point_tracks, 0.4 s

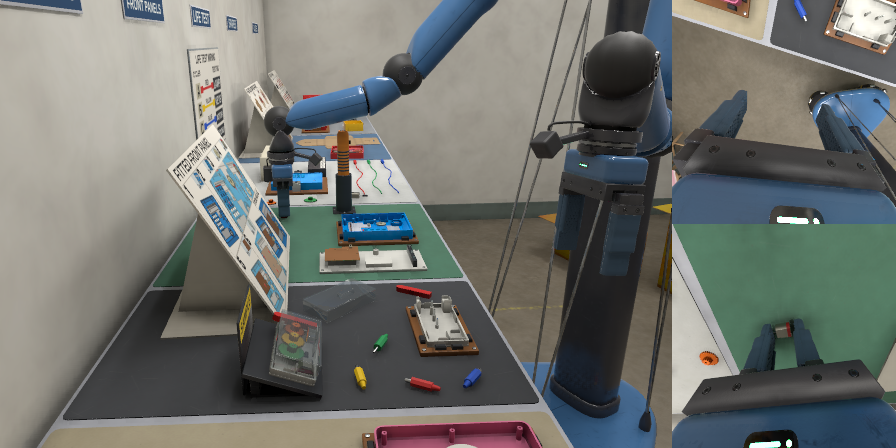R -133 -37 1367, 2 95 33, 12 32 -94, 28. L 315 35 665, -5 97 23, -12 -24 96, 94. Base. Camera 1227, -2 -95 -32
0: (280.6, 162.5, 1.327)
1: (282.8, 205.8, 1.389)
2: (283.3, 211.3, 1.344)
10: (604.1, 154.7, 0.637)
11: (563.2, 238.7, 0.720)
12: (616.0, 265.4, 0.610)
base: (0.000, 0.000, 0.000)

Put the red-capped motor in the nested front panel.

0: (280.6, 162.4, 1.327)
1: (282.8, 206.4, 1.382)
2: (283.2, 210.3, 1.350)
10: (604.1, 154.8, 0.637)
11: (563.2, 238.8, 0.720)
12: (616.0, 265.5, 0.610)
